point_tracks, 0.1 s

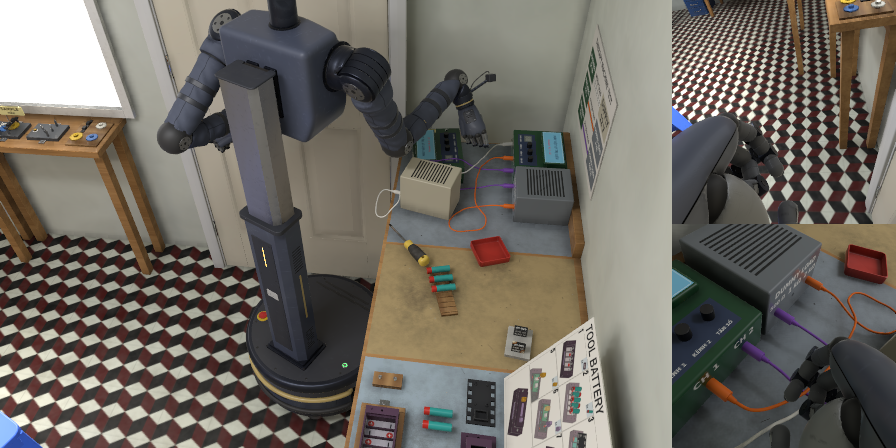R 482 -268 1999, 46 50 74, 7 80 -59, 11, tips 17 28 107, 17 65 108, 6 43 74, -10 40 66, -22 39 60. L -374 -275 2128, -1 38 92, 98 -18 9, 11, tips 17 -28 106, 18 -66 108, 7 -43 74, -10 -40 66, -21 -39 60. Base. Camera 1311, -7 -73 -68
0: (473.5, 116.8, 1.910)
1: (483.4, 136.6, 2.008)
2: (485.5, 143.6, 1.989)
3: (0.017, 0.028, 0.107)
4: (0.017, 0.065, 0.108)
5: (0.006, 0.043, 0.074)
6: (-0.010, 0.040, 0.066)
7: (-0.022, 0.039, 0.060)
10: (220.5, 124.4, 2.017)
11: (230.6, 142.2, 2.129)
12: (221.4, 143.7, 2.126)
13: (0.017, -0.028, 0.106)
14: (0.018, -0.066, 0.108)
15: (0.007, -0.043, 0.074)
16: (-0.010, -0.040, 0.066)
17: (-0.021, -0.039, 0.060)
base: (0.000, 0.000, 0.000)

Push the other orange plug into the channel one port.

0: (458.2, 114.0, 1.905)
1: (465.9, 132.3, 2.009)
2: (469.8, 138.9, 1.991)
3: (0.017, 0.029, 0.107)
7: (-0.021, 0.039, 0.060)
10: (220.5, 124.5, 2.016)
11: (230.5, 142.2, 2.129)
12: (221.3, 143.7, 2.126)
14: (0.017, -0.066, 0.107)
15: (0.007, -0.044, 0.074)
17: (-0.021, -0.039, 0.059)
